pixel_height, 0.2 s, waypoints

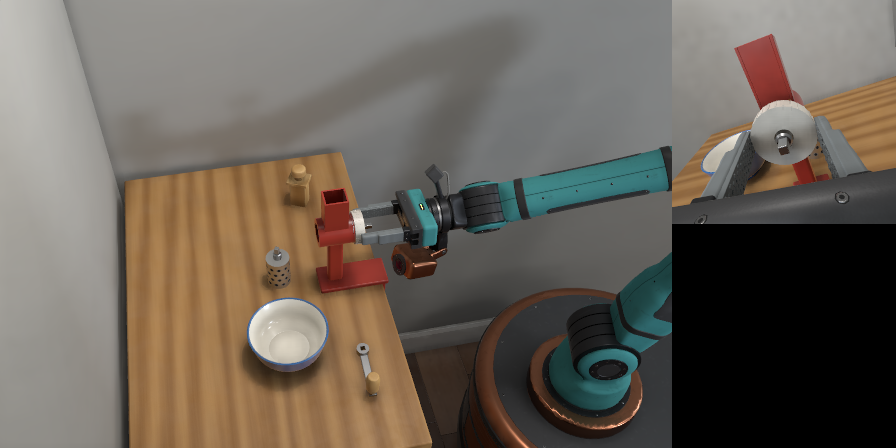R 51 982 911, -98 0 -21, -20 10 97, 58. Base. Camera 1122, 0 73 68, 100 0 0

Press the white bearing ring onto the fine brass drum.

R362225140430500486494
